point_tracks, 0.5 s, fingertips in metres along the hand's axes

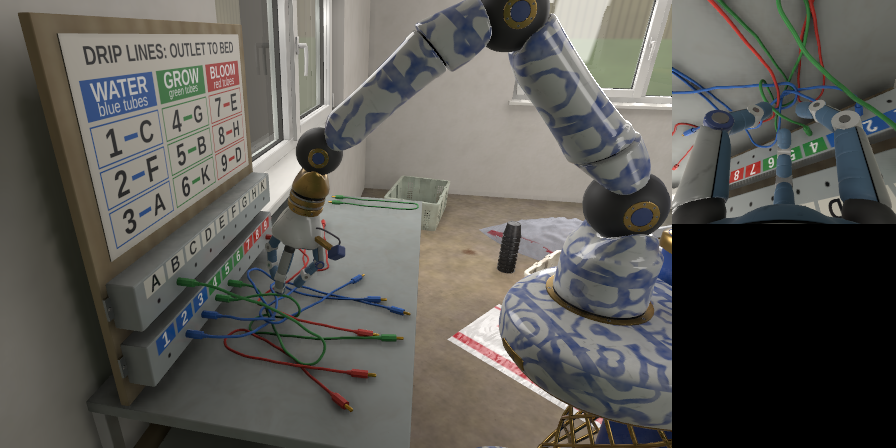R -92 102 784, -26 86 44, -92 -9 -38, 33, tips 0 -24 147, 21 12 147, -21 12 146. Base. Camera 529, 0 -92 -40
0: (299.5, 222.4, 0.731)
1: (298.3, 279.5, 0.794)
2: (270.5, 278.4, 0.774)
3 thumb: (0.000, -0.024, 0.147)
4 index: (0.021, 0.012, 0.147)
5 middle: (-0.021, 0.012, 0.146)
base: (0.000, 0.000, 0.000)

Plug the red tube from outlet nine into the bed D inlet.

0: (316.7, 227.7, 0.736)
1: (321.4, 291.0, 0.778)
2: (296.3, 281.1, 0.795)
5 middle: (-0.021, 0.013, 0.146)
